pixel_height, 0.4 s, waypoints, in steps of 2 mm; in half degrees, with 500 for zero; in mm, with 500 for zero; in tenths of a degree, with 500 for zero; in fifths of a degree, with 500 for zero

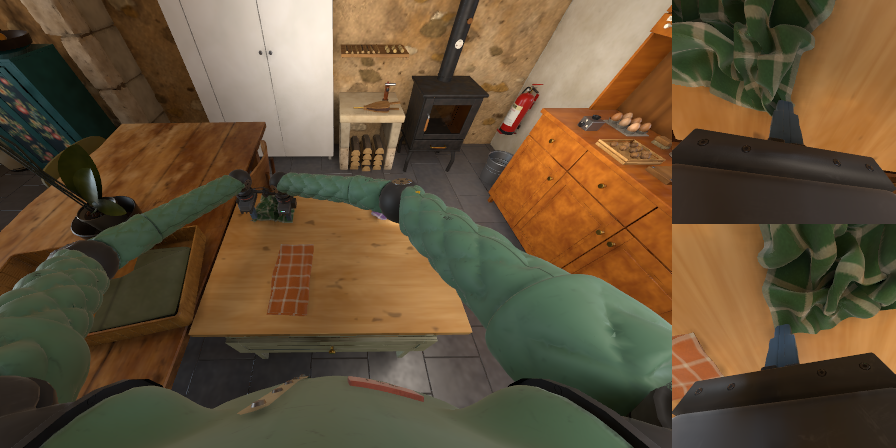R -213 804 698, 0 100 0, 0 0 100, 0. L -375 800 707, 0 100 0, 0 0 -100, 0. Base. Head 0 50. Camera 1608, 0 77 64, 100 0 0

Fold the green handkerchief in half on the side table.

R288218397500500500500 L254216399 B500500500
